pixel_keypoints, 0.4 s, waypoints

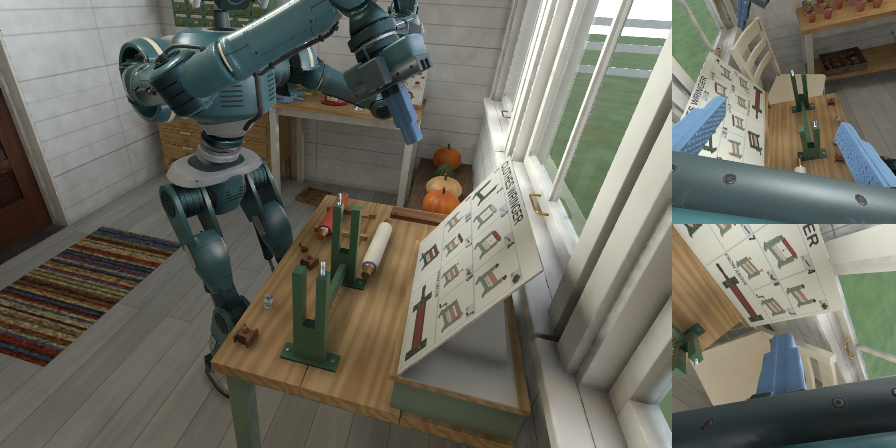R 110 -130 561, 42 89 21, 73 -19 -65, 0. L 123 -383 888, -25 80 -54, -85 9 53, 110. Base. Camera 1360, 4 -86 -51

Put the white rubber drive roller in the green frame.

R540277591553394615585378576 L561209500 B500500500
